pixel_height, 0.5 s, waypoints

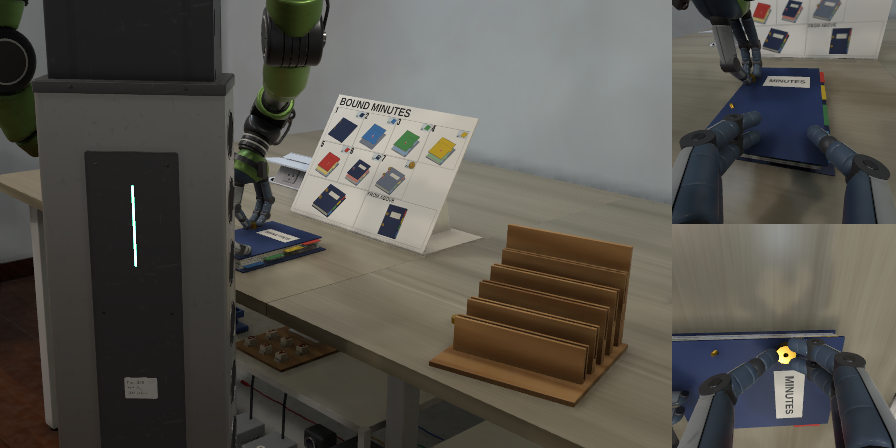R -165 523 1815, 3 100 3, 65 -4 76, 10, tips 0 -14 144, 12 13 145, -12 12 145. L -190 523 1658, 50 40 77, 79 15 -59, 50, tips 0 34 145, 12 -33 147, -12 -33 147. Base. Camera 565, 1 28 96, 100 -2 0

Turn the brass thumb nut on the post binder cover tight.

R250219044500658502490t500521490i500486494m500486494 L230245037500500503507t500507501i500500500m500500500 B500500500
